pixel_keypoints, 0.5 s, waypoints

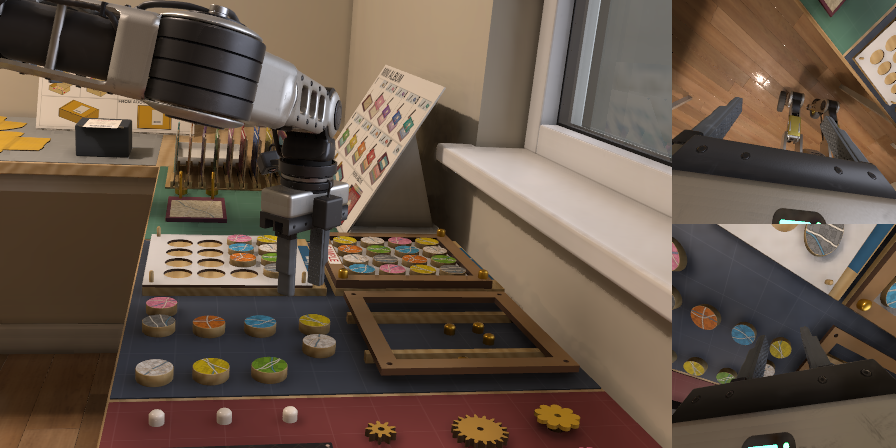R -43 69 965, -7 96 27, 62 -17 76, 45. L -466 -243 1232, -7 96 27, 62 26 -74, 110. Base. Camera 384, 7 -96 -27

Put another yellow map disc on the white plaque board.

R485476470461630470496609472 L205154500 B500500500
